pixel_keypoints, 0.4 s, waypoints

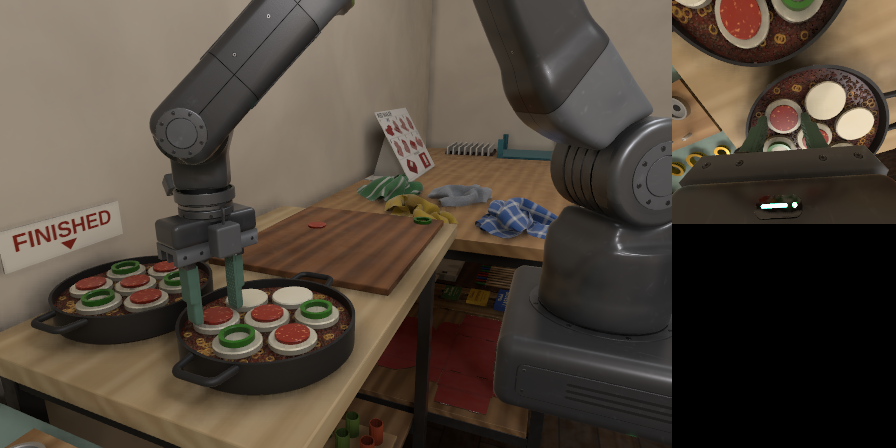R -152 102 576, 2 96 29, 68 -22 70, 47. Base. Camera 320, -1 -96 -29

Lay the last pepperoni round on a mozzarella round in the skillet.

R418429725403551717442533709 B500500500
